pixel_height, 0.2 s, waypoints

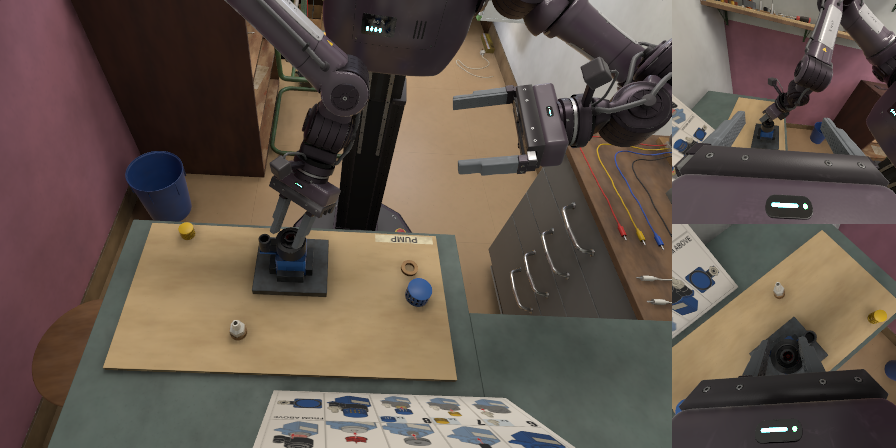R -53 626 425, -31 85 -42, -80 0 60, 42. L 203 390 447, -95 29 10, 8 -10 99, 110. Base. Camera 783, 5 81 58, 100 -6 0

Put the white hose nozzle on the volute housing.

R279243155509472495497 L462132393500500500500 B500500500
